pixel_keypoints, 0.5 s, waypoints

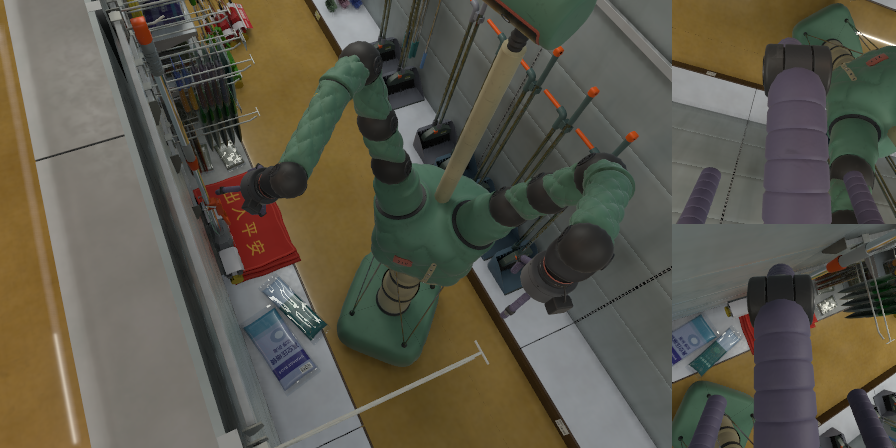R -237 -78 1194, -58 5 82, -46 -84 -27, 102. L 371 148 960, -5 46 89, -93 -34 12, 102. Camera 1564, 5 -46 -89

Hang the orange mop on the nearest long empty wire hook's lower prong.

R381340479361371476350291458 L711577500655593500714626500
